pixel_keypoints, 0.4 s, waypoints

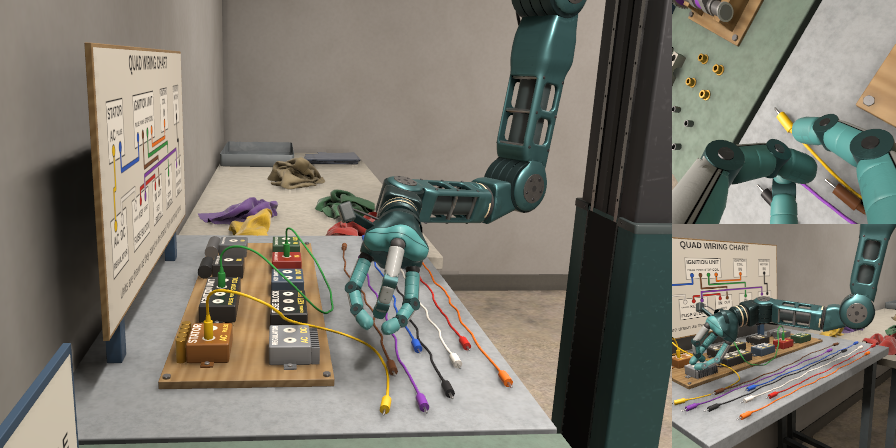R 57 126 870, -22 85 -48, -11 46 88, 15, tips 0 15 130, 14 8 152, -14 8 152. Base. Camera 1310, 3 -97 -24

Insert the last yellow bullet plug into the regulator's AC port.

R562563510553673506554688509t500499503i500500499m499500499 B500500500
